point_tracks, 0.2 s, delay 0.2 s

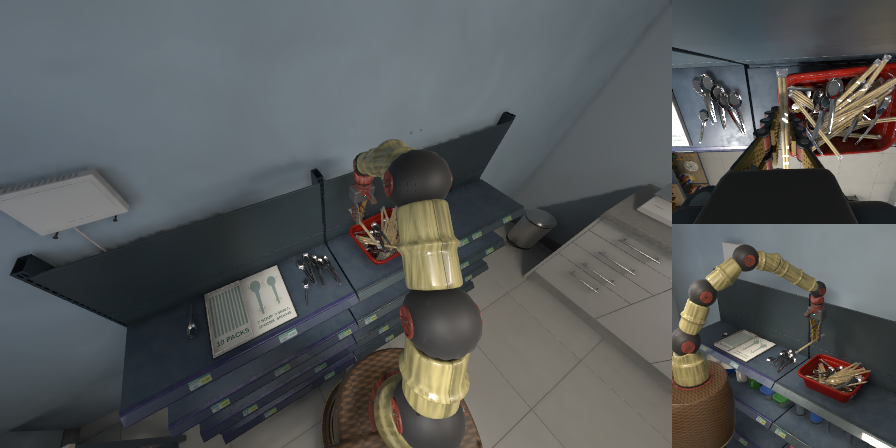R 98 -27 992, -1 66 75, 89 -34 32, 12. Base. Camera 957, 0 -66 -75
0: (359.9, 196.6, 0.902)
1: (354.1, 218.1, 0.987)
2: (360.3, 215.7, 0.997)
base: (0.000, 0.000, 0.000)

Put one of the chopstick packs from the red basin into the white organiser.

0: (342.8, 205.4, 0.889)
1: (339.6, 226.0, 0.975)
2: (343.7, 224.4, 0.982)
